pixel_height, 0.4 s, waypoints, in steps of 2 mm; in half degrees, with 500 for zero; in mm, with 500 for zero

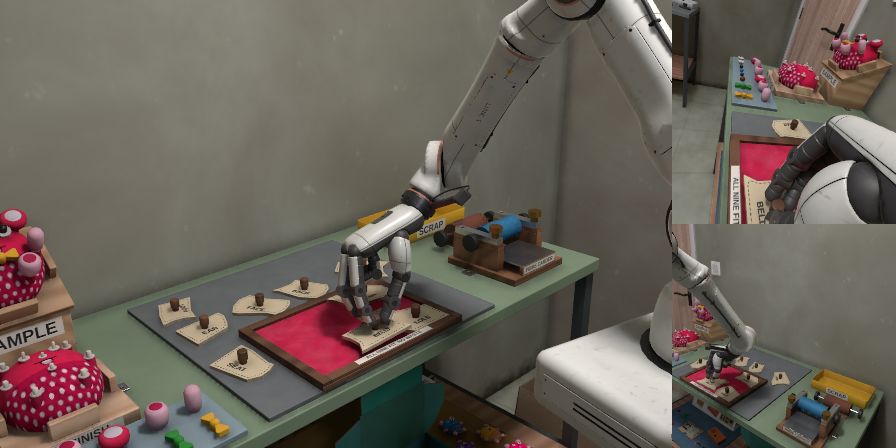R 46 553 1066, -4 95 -30, -98 -10 -19, 7, tips 21 51 176, 34 78 178, 9 78 177, -14 61 79, -31 59 72. Camera 1416, -1 34 94, 100 4 0

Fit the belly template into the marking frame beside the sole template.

R375314430496501500493t503514496i498492497m500495497r499500500l501500500
